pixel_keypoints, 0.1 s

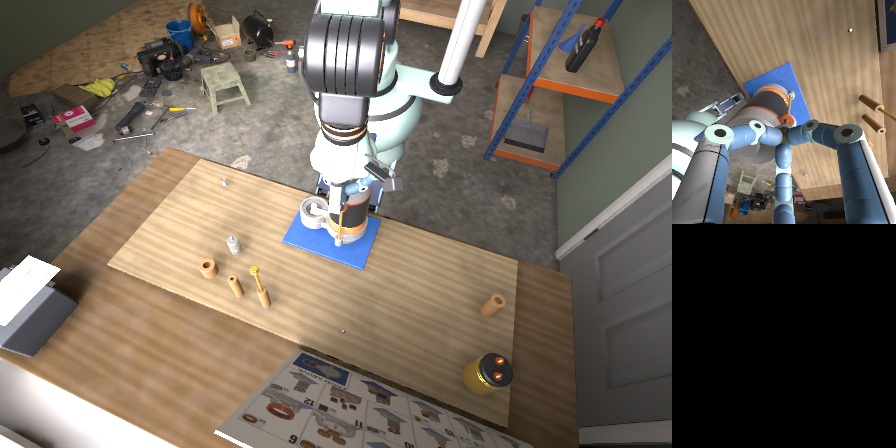R 12 -50 555, 1 49 87, -96 24 -12, 7, tips 0 -11 132, 10 5 132, -10 5 132. Base. Camera 1438, 4 -57 -82

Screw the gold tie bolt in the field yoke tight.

R507383501512457497501454506t500506496i490495493m509495493
